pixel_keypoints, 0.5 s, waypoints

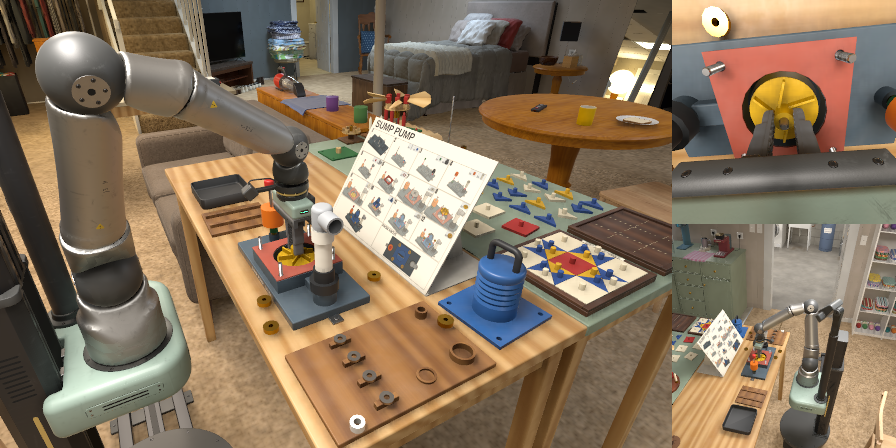R -88 48 916, 1 88 47, -48 -40 78, 21. Base. Camera 542, -1 -88 -47

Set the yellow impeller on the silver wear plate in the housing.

R456463505461541514457534496 B500500500
